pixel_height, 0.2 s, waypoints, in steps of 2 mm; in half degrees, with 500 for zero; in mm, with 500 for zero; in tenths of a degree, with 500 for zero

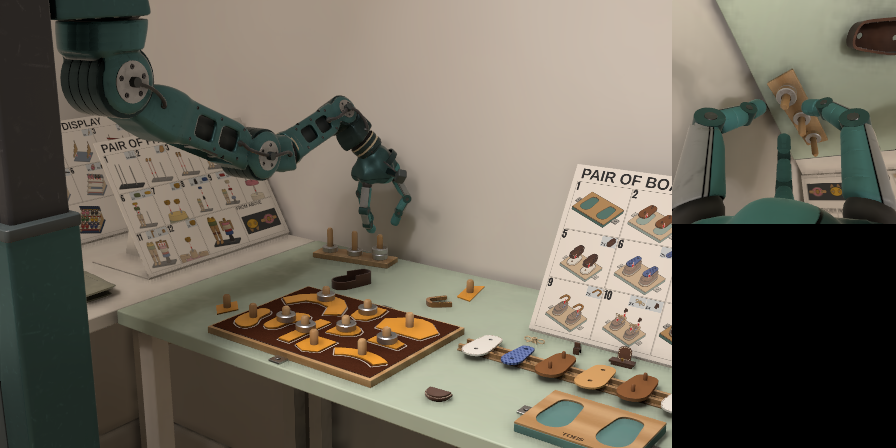R 81 494 1814, 6 99 11, -100 6 -2, 49, tips 0 -33 152, 28 16 152, -29 17 152. Base. Camera 1349, 0 27 96, 100 1 0

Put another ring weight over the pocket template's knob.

R378222425501500499499t500500500i500501500m500500500 B500500499
